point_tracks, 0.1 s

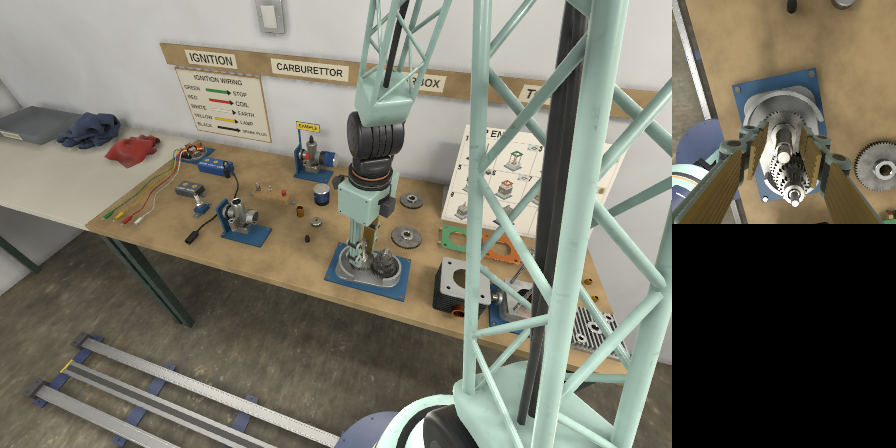R 69 73 761, 0 70 71, 61 -56 56, 46. Base. Camera 669, 0 -70 -71
0: (364.4, 218.3, 0.676)
1: (353.9, 258.3, 0.742)
2: (367.8, 242.9, 0.779)
base: (0.000, 0.000, 0.000)

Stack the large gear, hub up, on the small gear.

0: (364.6, 216.5, 0.671)
1: (354.0, 256.9, 0.738)
2: (368.0, 241.5, 0.775)
